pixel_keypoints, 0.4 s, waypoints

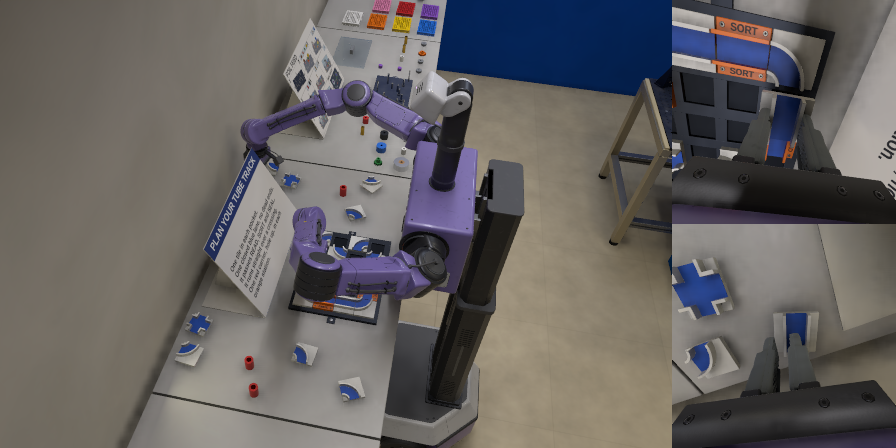R -258 -148 2008, -2 68 73, -39 66 -64, 16. L -77 137 1734, -3 69 73, -98 -16 11, 33. Base. Camera 1425, 3 -69 -73

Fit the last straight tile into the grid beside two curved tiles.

R421400507426435506421444506 L473532504469571503476572505
